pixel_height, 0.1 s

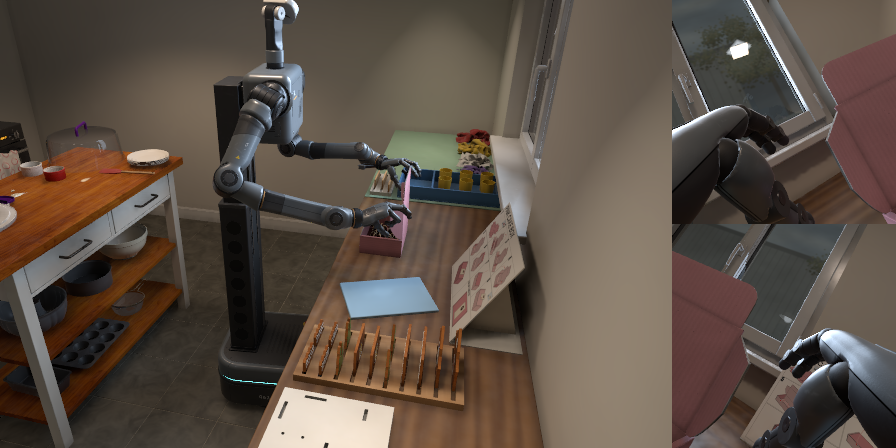R 212 722 1495, 72 66 23, 67 -74 2, 79, tips 17 -1 124, 28 94 125, 6 96 125, -13 40 67. L 302 717 1883, 54 64 -54, -60 75 29, 78, tips 17 -1 125, 28 -95 125, 6 -96 125, -13 -40 66. Base. Camera 891, 1 44 90, 100 -2 0

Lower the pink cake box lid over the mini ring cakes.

R397221177505496502493t500503500i500498500m500495500r500500500 L409178183497504504498t500500499i500502499m500505500r500500500 B500500500
